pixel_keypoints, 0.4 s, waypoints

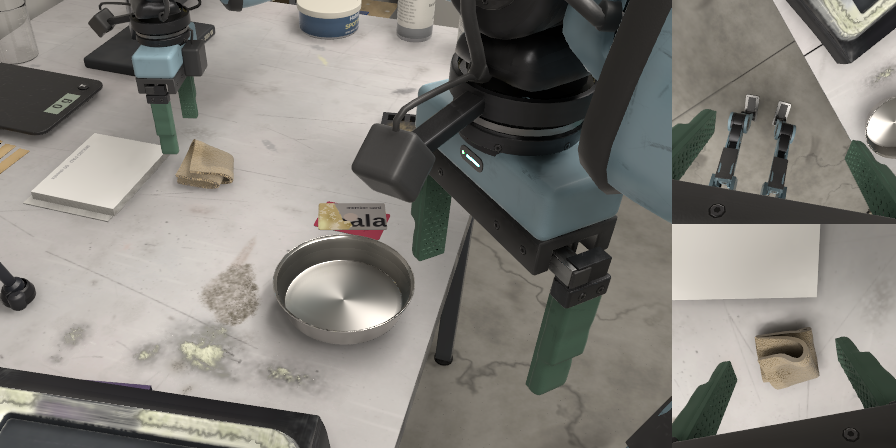R -204 -128 947, 3 80 59, 10 -59 80, 85. L 88 44 431, -1 78 63, -44 -56 70, 110. Camera 567, 1 -78 -63

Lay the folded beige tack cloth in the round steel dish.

R332224497326384503364322500
